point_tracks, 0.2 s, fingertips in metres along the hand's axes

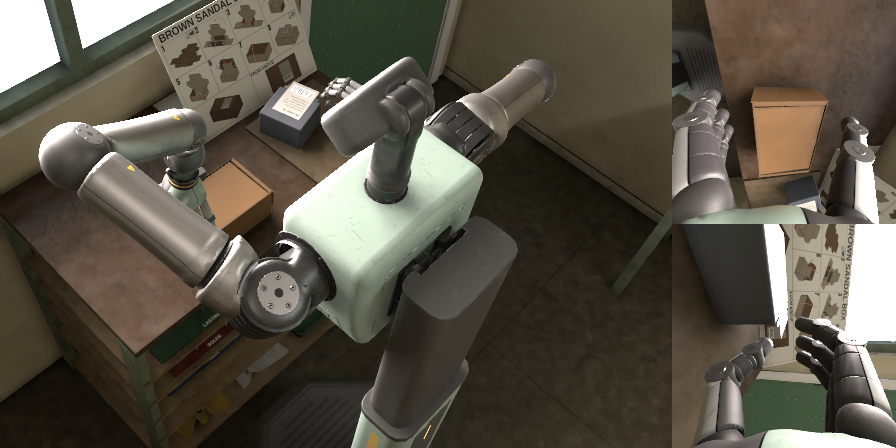R -12 -321 1964, -89 -32 32, -6 -63 -77, 26, tips 0 -22 145, 23 21 147, 0 21 147, -23 21 147. L -327 -18 1639, -18 49 85, -69 -69 24, 126, tips 0 78 144, 23 -77 145, 0 -72 147, -23 -71 147. Base. Camera 2348, 8 -58 -81
0: (372.9, 109.7, 1.925)
1: (330.7, 103.7, 1.981)
2: (329.6, 90.0, 1.946)
3 thumb: (0.000, -0.022, 0.145)
4 index: (0.023, 0.021, 0.147)
5 middle: (0.000, 0.021, 0.147)
6 ring: (-0.023, 0.021, 0.147)
10: (182.1, 184.6, 1.536)
11: (159.6, 191.2, 1.657)
12: (203.5, 238.1, 1.621)
13 thumb: (0.000, 0.078, 0.144)
14 index: (0.023, -0.077, 0.145)
15 middle: (0.000, -0.072, 0.147)
16 ring: (-0.023, -0.071, 0.147)
base: (0.000, 0.000, 0.000)

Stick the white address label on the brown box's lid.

0: (371.6, 112.1, 1.934)
1: (329.5, 105.5, 1.989)
2: (328.7, 92.0, 1.953)
5 middle: (0.000, 0.022, 0.146)
6 ring: (-0.023, 0.021, 0.146)
10: (174.0, 192.2, 1.512)
11: (149.2, 197.7, 1.629)
12: (195.5, 244.6, 1.601)
13 thumb: (0.000, 0.074, 0.145)
14 index: (0.023, -0.070, 0.147)
15 middle: (0.000, -0.068, 0.147)
16 ring: (-0.023, -0.066, 0.147)
